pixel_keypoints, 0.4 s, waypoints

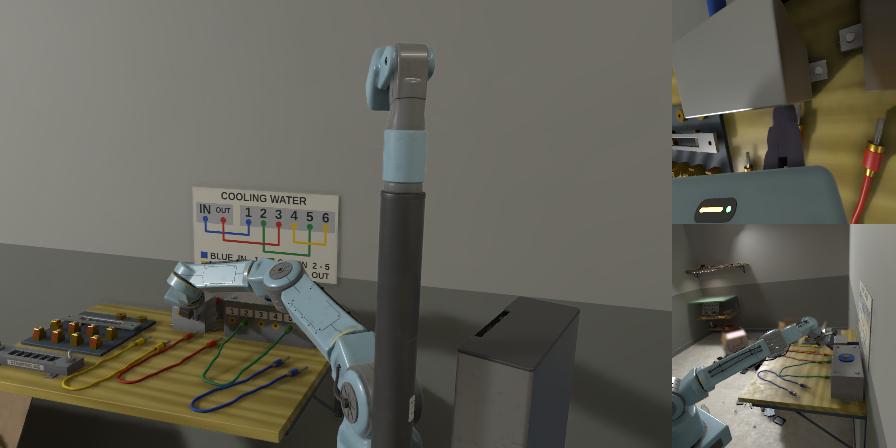R -402 264 1585, -8 62 78, 93 33 -16, 0. Base. Camera 636, 2 -98 -20

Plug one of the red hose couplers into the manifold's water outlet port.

R354605498353633500367641497
